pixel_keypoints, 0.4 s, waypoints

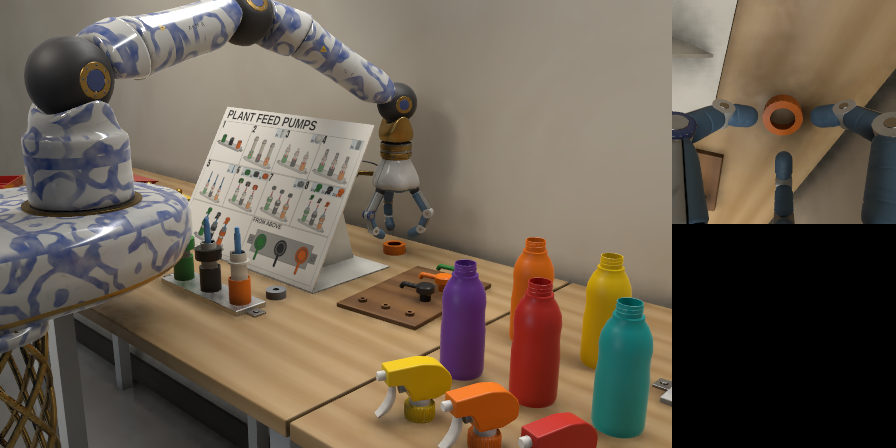R 113 18 1413, 0 96 27, 79 -17 60, 53, tips 0 -35 136, 30 17 136, -30 17 136. Base. Camera 435, -1 -96 -27

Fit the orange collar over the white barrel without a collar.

R558447505542542504571530506t500500500i500500500m501501500 B500500500
